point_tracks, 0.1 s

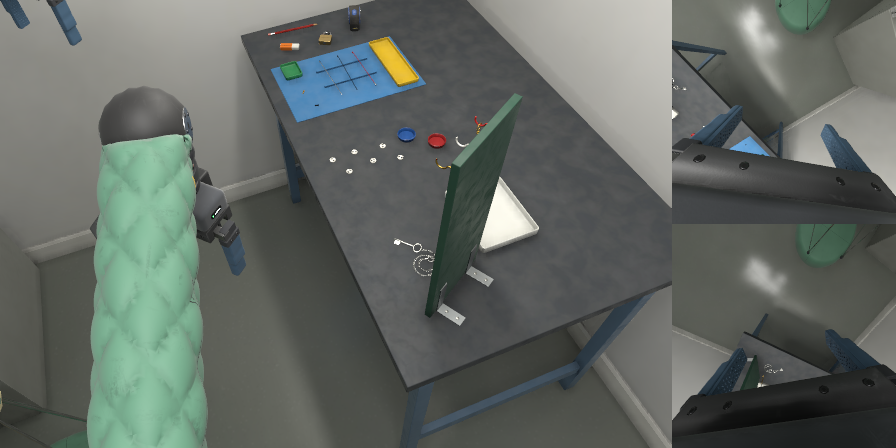R -179 31 706, 5 59 80, -89 -34 30, 110. L -483 -328 899, 5 59 80, -89 -34 30, 110. Camera 1063, -5 -59 -80
0: (171.7, 187.4, 0.610)
1: (239.7, 264.7, 0.687)
2: (159.0, 229.6, 0.726)
10: (7.0, -44.9, 0.803)
11: (17.8, 17.9, 0.919)
12: (74.4, 35.7, 0.880)

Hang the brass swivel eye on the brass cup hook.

0: (174.2, 192.1, 0.618)
1: (241.2, 268.0, 0.694)
2: (161.4, 233.1, 0.734)
10: (10.7, -38.6, 0.811)
11: (21.1, 22.8, 0.927)
12: (77.3, 40.6, 0.887)
